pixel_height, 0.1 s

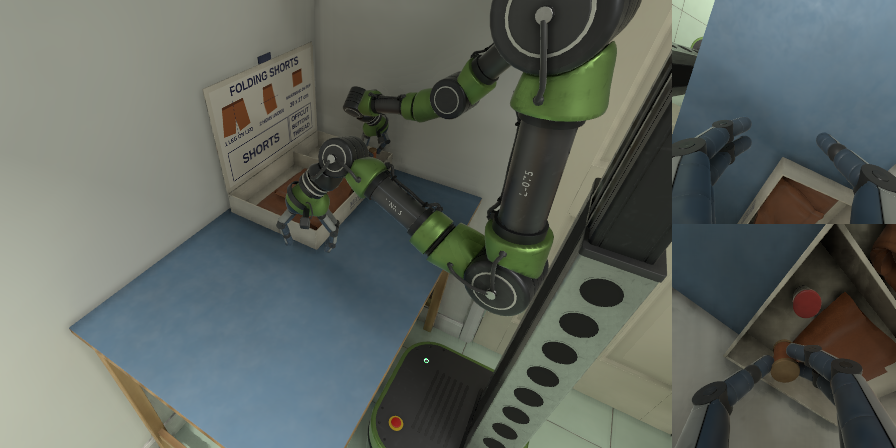R 152 729 1265, 3 98 21, -96 9 -27, 16, tips 0 -19 145, 12 11 146, -12 19 146. L -48 605 649, 0 100 -1, -99 0 11, 70, tips 0 45 146, 12 -43 147, -12 -43 147. Base. Camera 822, 1 65 76, 100 -2 0

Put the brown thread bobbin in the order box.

R372151089500500500485t500509497i500495498m500489496 L308240216t500500500i500500500m500500500 B500500500
